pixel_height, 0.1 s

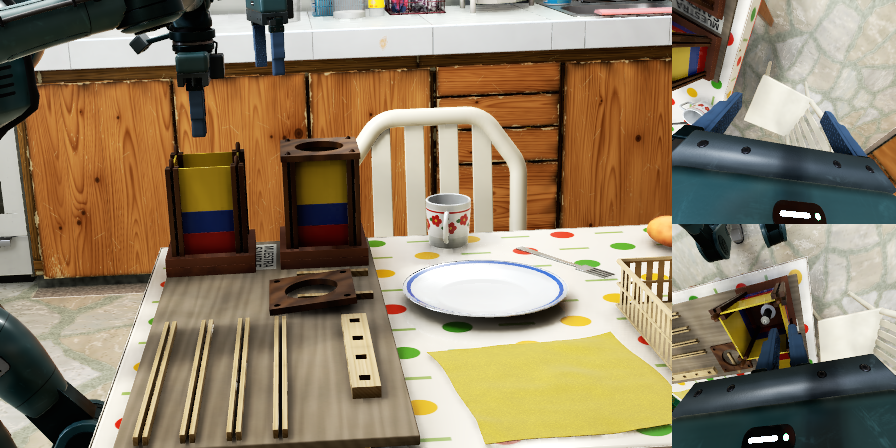R -224 316 1599, 0 100 0, -6 0 100, 13. L -125 253 1836, 1 100 0, -31 0 95, 110. Base. Camera 532, -1 29 96, 100 3 0

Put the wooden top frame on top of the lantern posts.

R204127218500500500525 L269063279 B500500500
